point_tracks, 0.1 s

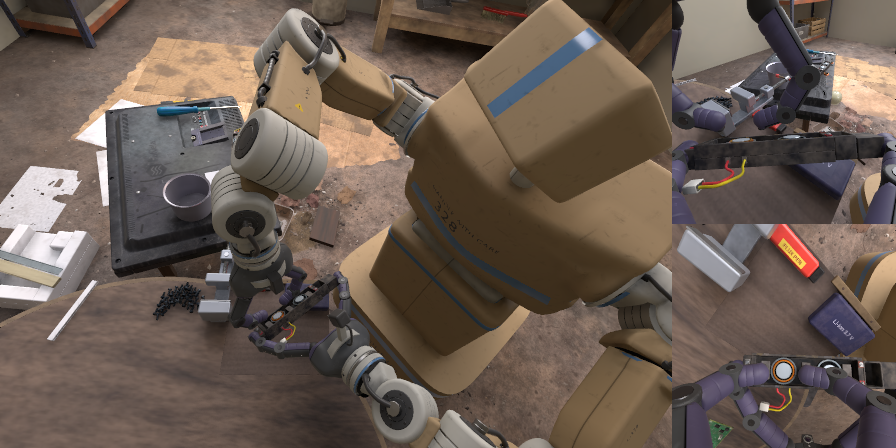R -100 140 530, 1 69 72, 74 -49 46, 24, tips 0 -21 130, 0 20 131. L -66 135 552, -64 -39 67, 76 -48 45, 126, tips 0 88 137, 0 -85 138. Camera 1121, 13 -57 -82
0: (260.4, 265.2, 0.443)
1: (261.9, 317.9, 0.519)
2: (284.5, 301.2, 0.540)
3: (0.000, -0.021, 0.130)
4: (0.000, 0.020, 0.131)
10: (342.5, 348.9, 0.473)
11: (329.1, 279.1, 0.585)
12: (258.9, 330.2, 0.520)
13: (0.000, 0.088, 0.137)
14: (0.000, -0.085, 0.138)

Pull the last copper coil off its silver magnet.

0: (262.0, 267.7, 0.445)
1: (263.1, 320.1, 0.522)
2: (285.7, 303.4, 0.542)
10: (342.5, 349.0, 0.472)
11: (329.1, 279.2, 0.585)
12: (258.8, 330.4, 0.520)
13: (0.000, 0.053, 0.149)
14: (0.000, -0.030, 0.148)
